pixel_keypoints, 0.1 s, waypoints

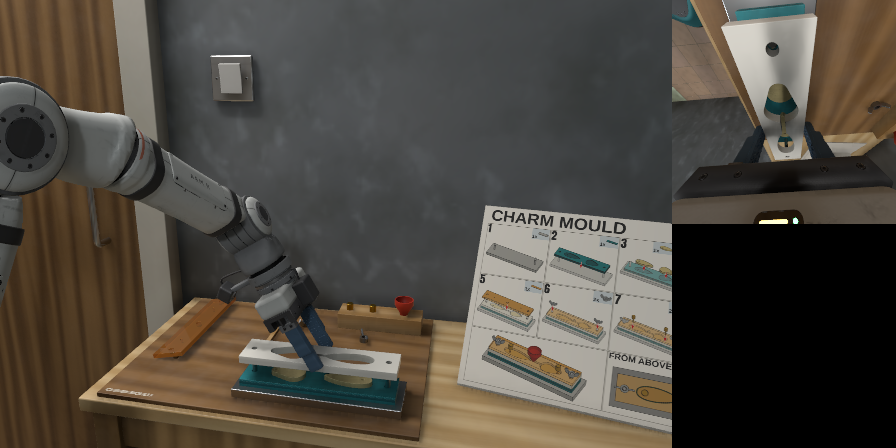R -26 193 833, 50 86 13, 22 -27 94, 55. Base. Camera 498, 0 -96 -28

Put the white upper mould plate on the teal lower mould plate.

R441589500476705505486673495 B500500500
